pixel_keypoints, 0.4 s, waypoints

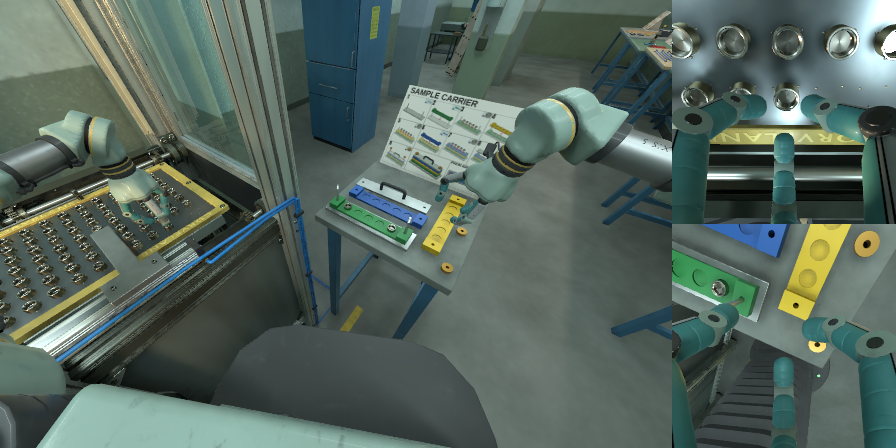R 289 -33 538, -15 49 86, 67 69 -28, 48, tips 0 -47 147, 21 12 147, -21 12 147. L -494 -18 628, 1 68 73, 11 -73 68, 32, tips 0 24 146, 20 -12 146, -21 -12 146. Base. Head 8 47. Camera 533, 0 -68 -73

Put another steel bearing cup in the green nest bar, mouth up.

R656428500608466498629491502i500500499m500501500 L297437506330481501320497511t500500500i500500500m500500500 B500500500 E499500
